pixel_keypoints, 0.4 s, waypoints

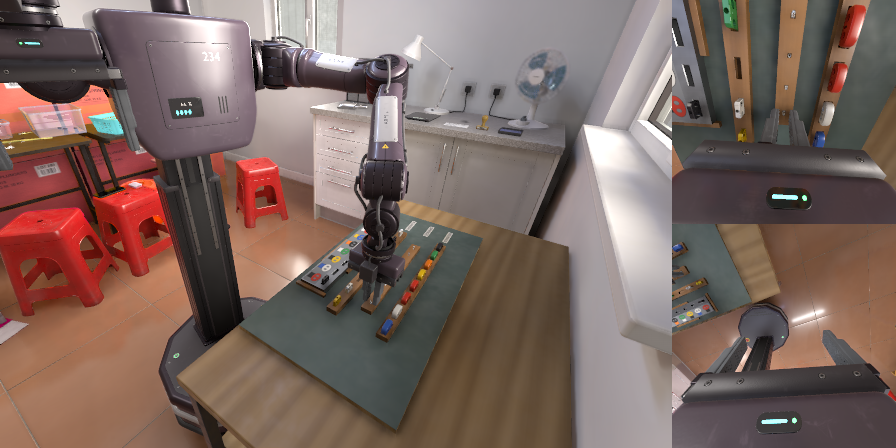R -310 -90 356, -3 86 51, -75 31 -58, 110. L 82 166 692, -4 86 51, 83 31 -46, 14. Base. Camera 536, 3 -86 -50

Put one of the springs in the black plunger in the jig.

R189206501 L539546505541614504528605504 B500501500
